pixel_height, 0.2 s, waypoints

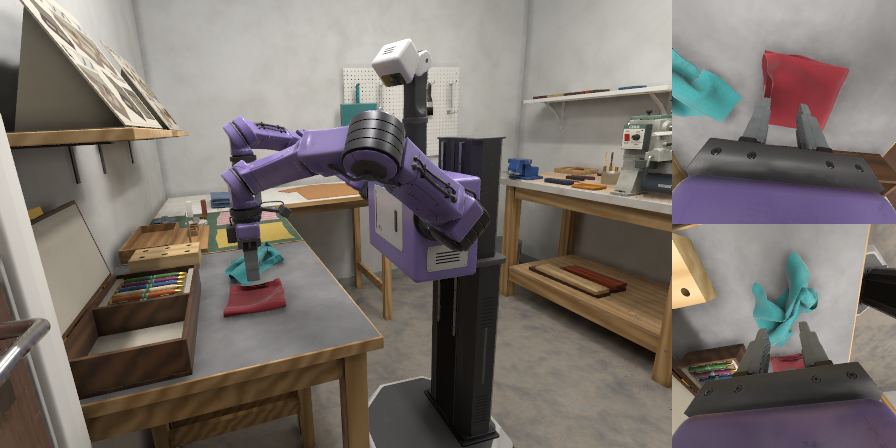R -252 213 992, 0 100 0, 95 0 30, 42. L -208 313 789, 0 100 0, 24 0 -97, 38. Base. Camera 376, -1 26 97, 100 5 0

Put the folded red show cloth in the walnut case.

R248210162 L252277072500500500506 B500500500
